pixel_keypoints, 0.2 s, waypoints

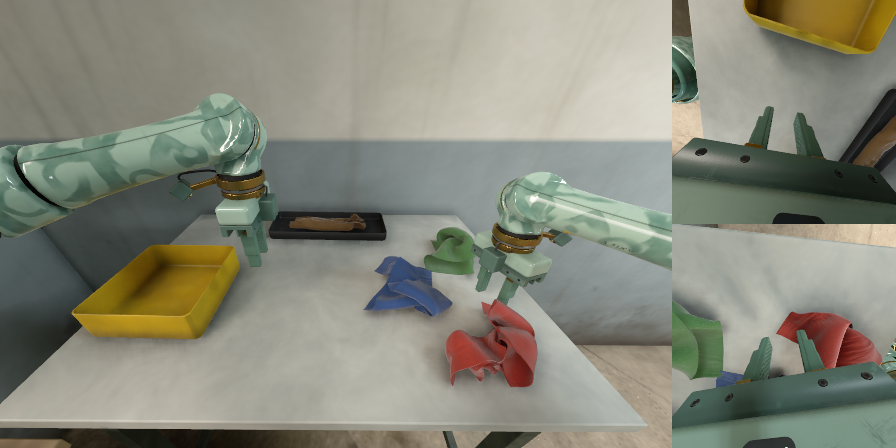R 320 143 462, 2 88 47, 28 45 -85, 36. L -143 53 413, 0 85 52, 0 -52 85, 30. Base. Head 0 32. Camera 1243, 0 -85 -52

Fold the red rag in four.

R671534510641592509663621510 L408452499426530500418555500 B500499501 E499500
